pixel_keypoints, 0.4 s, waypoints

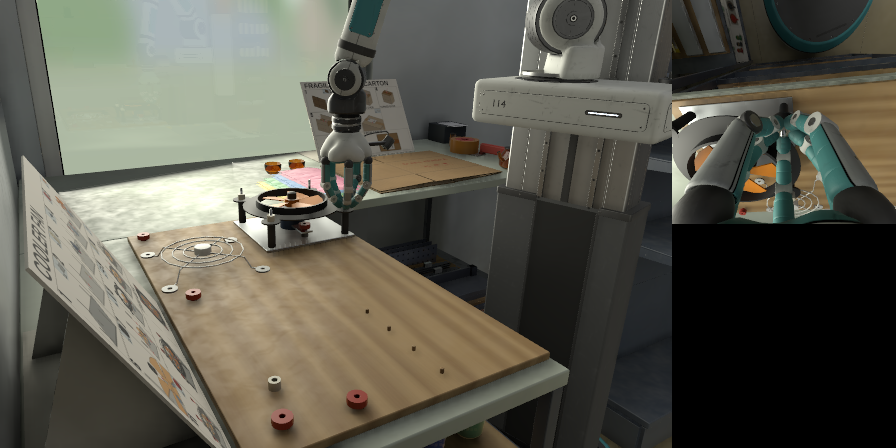R 20 -49 1131, -1 94 33, -50 28 -82, 10, tips 0 -13 146, 12 -4 146, 8 11 146, -8 10 146, -13 -4 146. Base. Camera 1243, 1 -94 -33

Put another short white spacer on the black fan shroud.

R509383502513463503504469499t500499500i501500500m500501500r500501500l499500500 B500500500
